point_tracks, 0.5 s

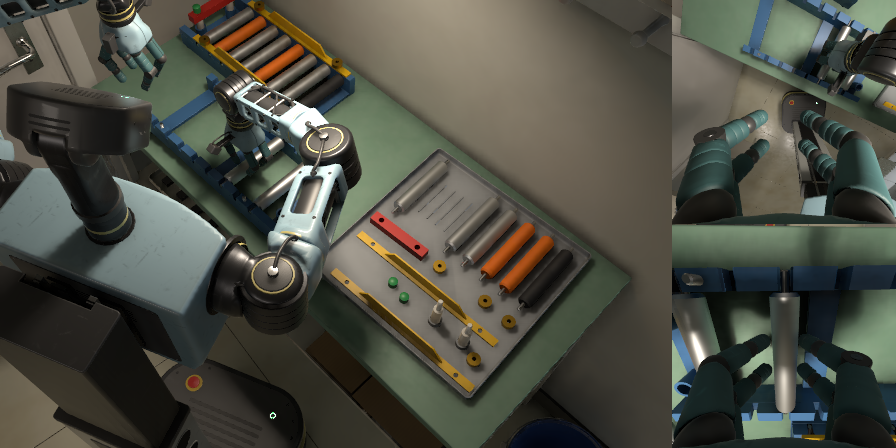R -193 -142 1503, 0 52 85, -71 -60 37, 28, tips 19 -22 130, 19 23 130, -19 23 131, -19 -22 130. L -365 -278 1244, 0 53 85, 93 32 -20, 32, tips 19 24 131, 19 -24 130, -19 -24 130, -19 24 131. Base. Camera 1264, 0 -53 -85
0: (241.6, 124.6, 1.400)
1: (255.4, 165.6, 1.494)
2: (241.2, 153.3, 1.512)
3: (0.019, -0.022, 0.130)
4: (0.019, 0.023, 0.130)
5: (-0.019, 0.023, 0.131)
6: (-0.019, -0.022, 0.130)
10: (120.0, 21.5, 1.142)
11: (149.8, 76.3, 1.239)
12: (125.1, 68.4, 1.249)
13: (0.019, 0.024, 0.131)
14: (0.019, -0.024, 0.130)
15: (-0.019, -0.024, 0.130)
16: (-0.019, 0.024, 0.131)
base: (0.000, 0.000, 0.000)

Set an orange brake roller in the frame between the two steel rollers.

0: (282.5, 125.7, 1.349)
1: (294.5, 168.4, 1.442)
2: (278.4, 155.0, 1.461)
3: (0.019, -0.024, 0.131)
4: (0.019, 0.024, 0.130)
6: (-0.019, -0.024, 0.131)
10: (120.1, 21.6, 1.142)
11: (149.9, 76.4, 1.239)
12: (125.0, 68.4, 1.249)
14: (0.019, -0.025, 0.131)
15: (-0.019, -0.025, 0.131)
